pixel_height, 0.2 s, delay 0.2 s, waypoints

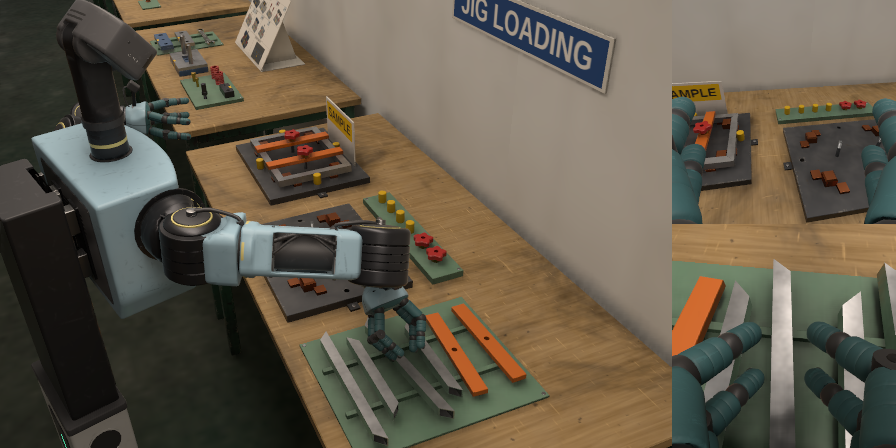R 92 892 967, 36 64 -67, -88 0 -47, 29, tips 19 -22 131, 19 23 131, -19 23 131, -19 -23 131. L -389 654 1525, 97 12 20, 20 -1 -98, 112, tips 19 66 131, 19 -66 131, -19 -66 131, -19 66 131. Base. Camera 966, -2 54 84, 100 4 0

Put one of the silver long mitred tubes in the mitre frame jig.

R404349066500500500501t500499500i500500500m500500500r500500500 L184117313500500500500 B500501500
